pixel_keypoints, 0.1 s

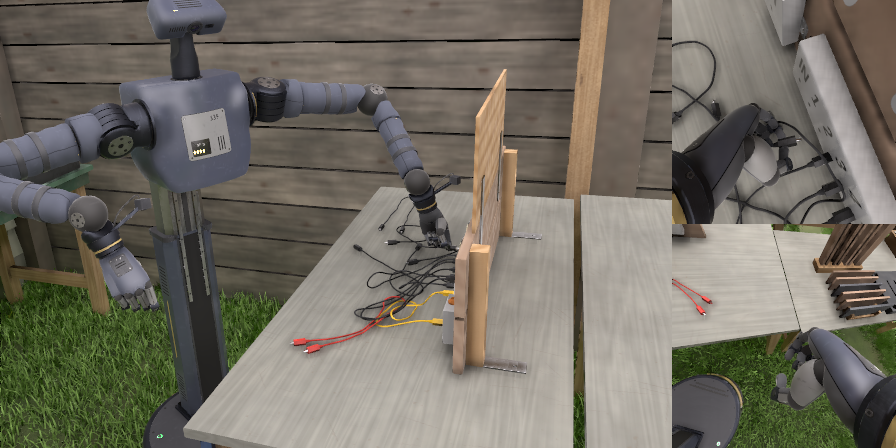R -390 162 1328, 12 67 73, 58 55 -60, 13, tips 18 27 106, 17 67 108, 6 43 74, -10 40 66, -21 39 60. L 323 79 1809, 26 92 -30, -30 -22 -93, 1, tips 16 -35 106, 19 -58 107, 6 -45 62, -10 -43 56, -22 -42 51. Base. Camera 828, -5 -92 -38

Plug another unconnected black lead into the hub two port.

R294560500311607499317619502t500500500i500500500m500500500r500500500l500500500 L598484501611540503612541499t504485492i503514492m500500499r500500500l500500500 B500500500
